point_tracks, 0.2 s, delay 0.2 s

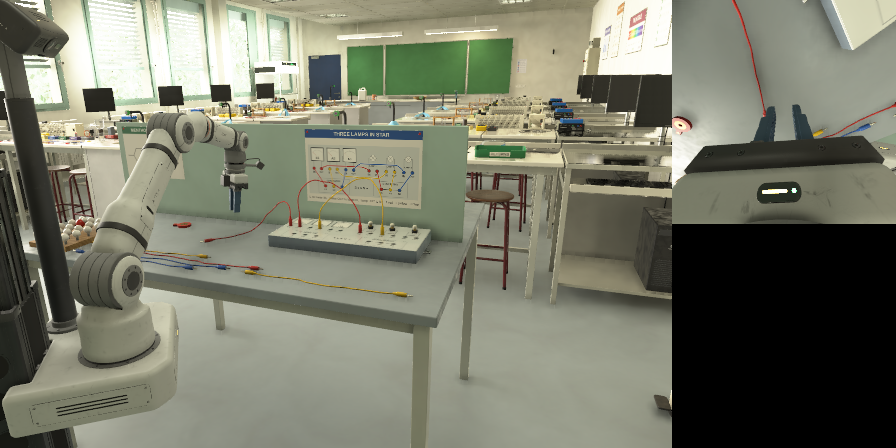R -343 -55 1607, -6 96 26, 56 25 -79, 24. Base. Camera 525, -3 -96 -29
0: (234.1, 171.7, 1.575)
1: (231.3, 205.3, 1.624)
2: (236.4, 208.2, 1.589)
base: (0.000, 0.000, 0.000)

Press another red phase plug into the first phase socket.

0: (228.7, 186.8, 1.625)
1: (211.1, 216.6, 1.641)
2: (215.2, 219.7, 1.606)
